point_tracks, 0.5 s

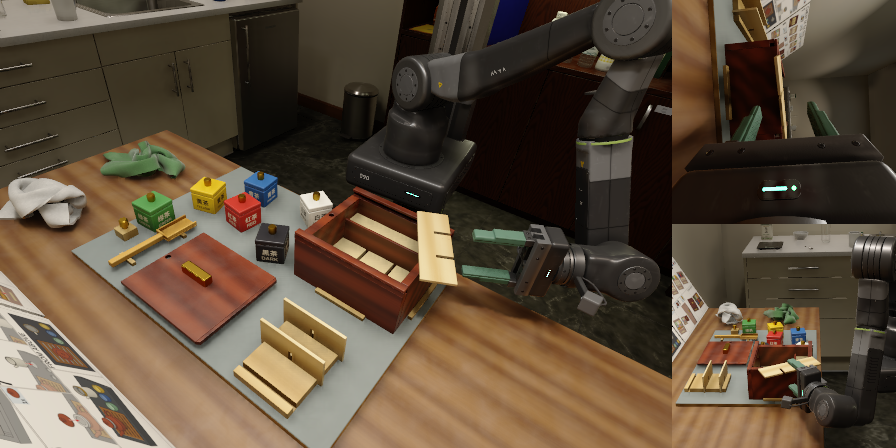R 223 49 646, -99 -11 8, 4 -79 -61, 66. Base. Camera 539, 8 -79 -61
0: (551.9, 262.6, 0.636)
1: (467.8, 272.9, 0.672)
2: (481.2, 232.9, 0.619)
base: (0.000, 0.000, 0.000)

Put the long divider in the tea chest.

0: (549.7, 266.9, 0.643)
1: (466.4, 274.9, 0.677)
2: (481.5, 235.7, 0.624)
